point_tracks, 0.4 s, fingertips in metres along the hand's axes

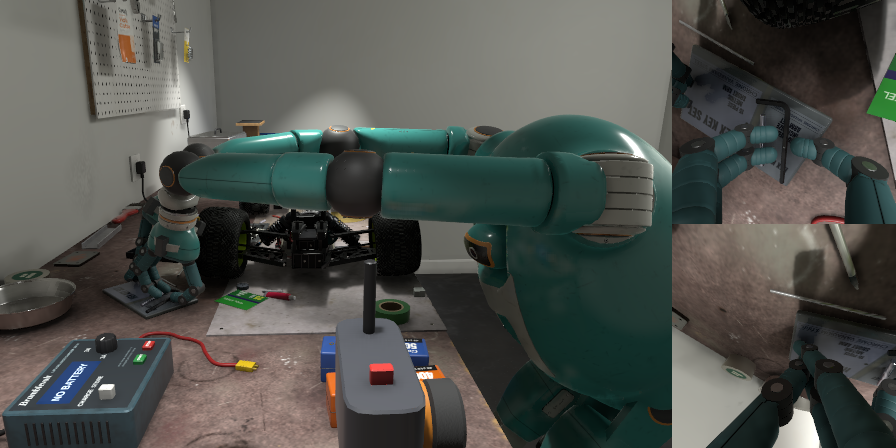R -394 76 973, -54 84 -6, 75 45 -48, 0, tips 0 24 142, 12 19 157, -12 25 158. L -295 131 887, -23 90 37, 91 33 -25, 11, tips 0 15 129, 12 -14 130, -12 -14 130. Camera 1223, 0 -97 -26
0: (164.9, 209.9, 0.979)
1: (127.2, 259.7, 0.977)
2: (133.0, 264.8, 0.968)
3 thumb: (0.000, 0.024, 0.142)
4 index: (0.012, 0.019, 0.157)
5 middle: (-0.012, 0.025, 0.158)
10: (174.3, 236.9, 0.843)
11: (174.1, 301.2, 0.883)
12: (159.3, 294.6, 0.891)
13 thumb: (0.000, 0.015, 0.129)
14 index: (0.012, -0.014, 0.130)
15 middle: (-0.012, -0.014, 0.130)

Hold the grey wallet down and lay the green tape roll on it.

0: (164.9, 211.2, 0.980)
1: (127.4, 261.0, 0.978)
2: (133.2, 266.1, 0.969)
3 thumb: (0.000, 0.037, 0.133)
4 index: (0.012, 0.014, 0.156)
5 middle: (-0.012, 0.015, 0.157)
10: (175.8, 225.9, 0.836)
11: (175.7, 291.2, 0.877)
12: (160.7, 284.7, 0.884)
13 thumb: (0.000, 0.014, 0.129)
